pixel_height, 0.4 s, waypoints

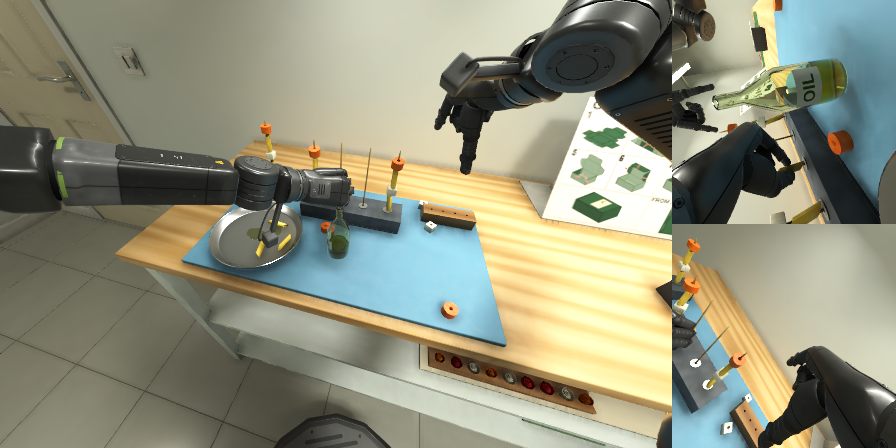R 210 173 386, 13 96 25, -15 -23 96, 72, tips 15 -12 123, 15 106 124, 7 44 74, -10 40 66, -21 39 59. L 14 323 437, 22 52 82, -97 4 24, 0, tips 15 -36 124, 16 -56 126, 7 -44 72, -10 -40 64, -21 -39 58. Base. Head -8 35. Camera 409, 1 70 72, 100 -2 0

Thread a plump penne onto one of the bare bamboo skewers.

R446151213492485505477t500517501i500482502m500500500r500500500l500500500 L337192088500500500501t500501500i500499500m500500500r500500500l500500500 B500500500
